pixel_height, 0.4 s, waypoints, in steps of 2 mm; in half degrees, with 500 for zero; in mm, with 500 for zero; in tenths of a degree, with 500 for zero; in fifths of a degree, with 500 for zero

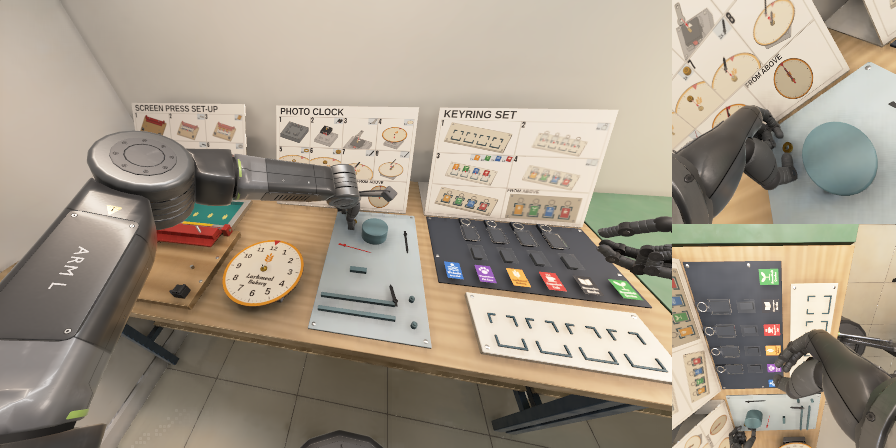R 441 282 252, -56 50 66, 33 87 -38, 10, tips 15 35 124, 23 59 125, 6 59 125, -10 41 66, -22 39 60. L 36 446 498, 1 100 2, -17 3 -99, 14, tips 17 -26 107, 18 -67 108, 6 -44 74, -10 -40 66, -22 -39 59. Base. Head 10 32. Camera 1255, -2 68 74, 100 3 0

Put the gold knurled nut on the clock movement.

R611239486500500500499t500500500i500500500m500500500r500500500l500500500 L352222401500500500501t500501500m500500499r500499499l500500500 B500500500 E500500
